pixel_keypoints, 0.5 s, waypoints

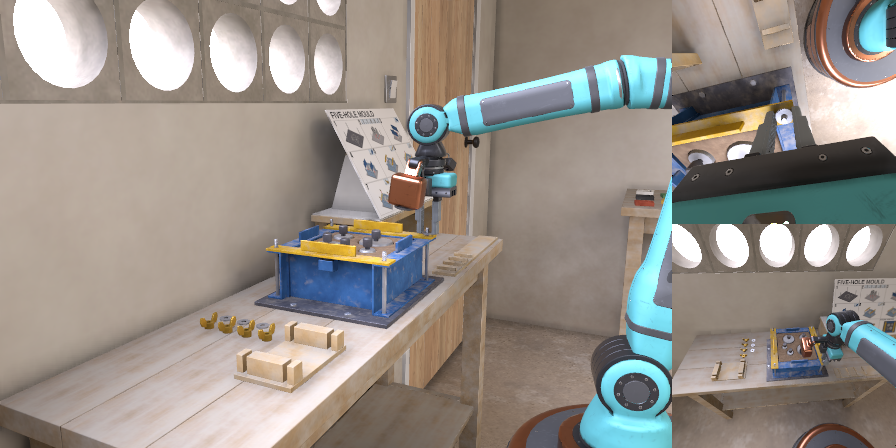R 201 9 1280, 1 98 20, 88 8 -46, 23. Camera 385, -1 -98 -20

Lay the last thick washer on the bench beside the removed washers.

R582388477577472473585473481
